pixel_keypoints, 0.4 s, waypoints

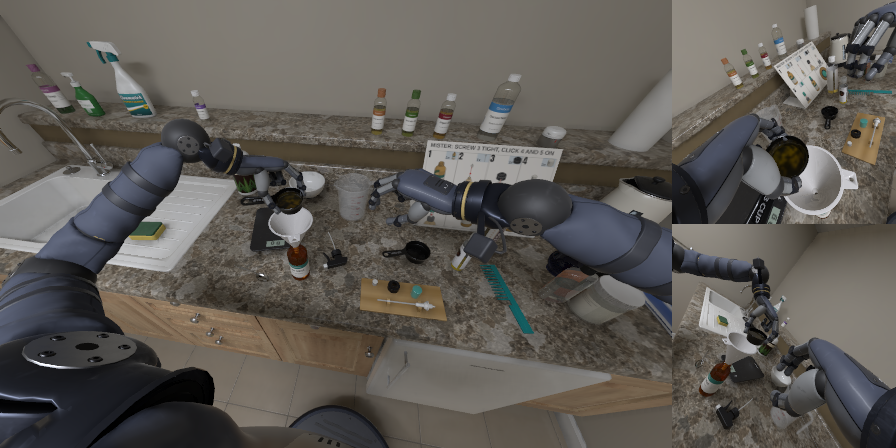R 95 -25 446, -42 35 84, -65 -76 -1, 30, tips 15 24 124, 24 69 125, 6 69 125, -10 41 66, -21 39 59. L -112 -58 532, 35 76 55, -68 61 -40, 57, tips 15 -10 124, 24 -83 125, 6 -82 125, -11 -43 56, -22 -42 51. Base. Head 19 45. Camera 1516, 0 -71 -71

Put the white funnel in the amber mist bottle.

R593434501556496500537464500t500500500m500499500r500500500l500500500 L424396466443473512462450485t501481498i499508499m500509498r500500500l501501501 B500500500 E499500
